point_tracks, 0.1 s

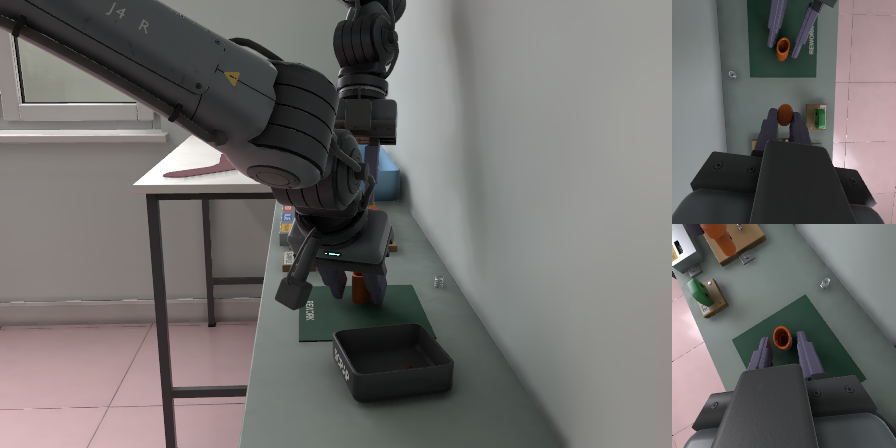R 26 71 732, 21 58 79, 94 9 -32, 37. L 28 -39 842, -5 99 -14, -99 -4 12, 20. Base. Camera 1110, 0 -96 -27
0: (335.5, 224.6, 0.637)
1: (334.1, 281.9, 0.741)
2: (381.8, 288.2, 0.723)
10: (360.5, 105.0, 0.858)
11: (340.8, 193.0, 0.844)
12: (371.6, 193.9, 0.839)
base: (0.000, 0.000, 0.000)

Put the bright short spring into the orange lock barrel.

0: (334.5, 220.1, 0.634)
1: (333.2, 278.3, 0.738)
2: (381.1, 284.5, 0.720)
10: (360.6, 104.9, 0.858)
11: (348.5, 193.1, 0.843)
12: (364.1, 193.6, 0.840)
